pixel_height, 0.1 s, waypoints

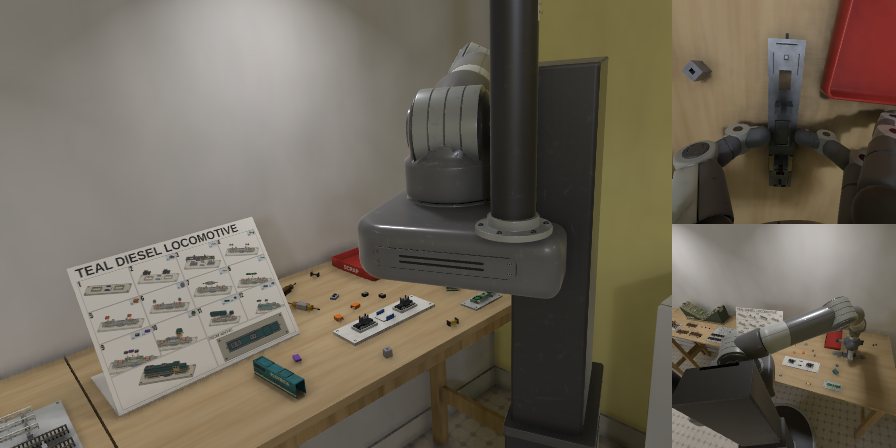R 212 581 1457, 0 100 0, -66 0 75, 29, tips 0 -29 158, 30 123 159, 0 23 160, -30 125 157. Base. Camera 596, -3 29 96, 100 9 0

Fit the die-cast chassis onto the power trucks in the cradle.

R425262015500500500485t500502500i500498502m500494498r500496504 B501500500
